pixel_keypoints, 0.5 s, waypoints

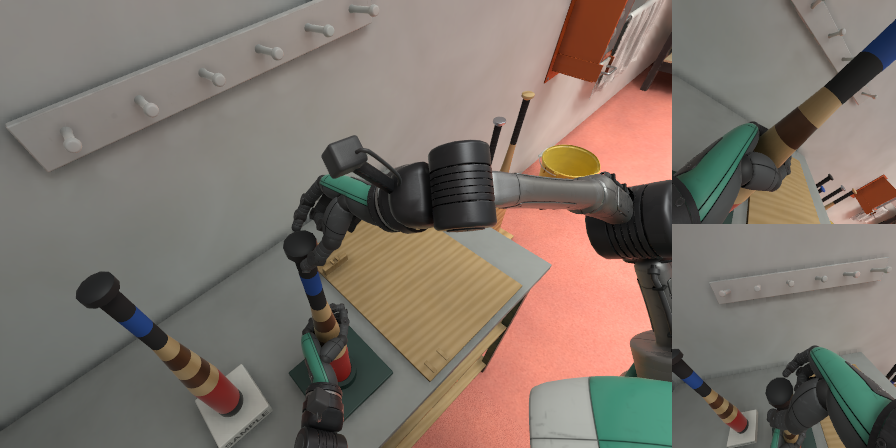R -42 23 457, -56 67 50, -25 -70 66, 34, tips 14 13 125, 15 80 125, 6 44 67, -10 40 59, -22 40 53. L 18 171 676, 63 -56 54, 78 42 -47, 0, tips 18 -52 118, 22 -61 122, 5 -41 108, -12 -88 122, -39 -108 100. Base. Camera 839, -11 -66 -75

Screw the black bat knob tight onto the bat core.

R479381598485529519445514485t500499500i500501500m500500507r500500506l500499504 L466707503513639502505631502t501482490i499513495m500504497r500501500l500500500 B500501500
